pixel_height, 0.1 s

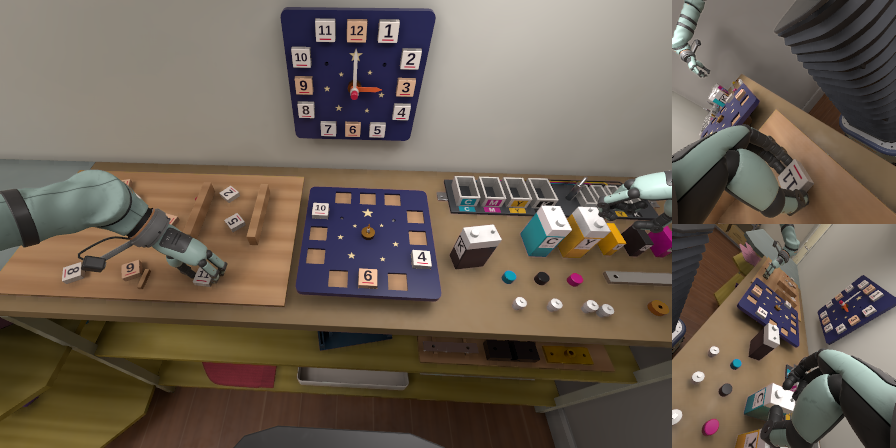R 431 387 296, 0 100 0, -89 0 45, 13, tips 14 22 91, 15 57 91, 5 37 62. L -246 517 280, 0 100 0, -99 0 14, 29, tips 13 -17 105, 18 -60 105, 3 -59 106. Base. Head 3 44. Camera 541, -1 79 61, 100 1 0

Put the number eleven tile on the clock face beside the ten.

R620223154500500500501t500500500i500500500m500500500 L203274024500500500483t501487498i500504499m500503499 B500500500 E500500
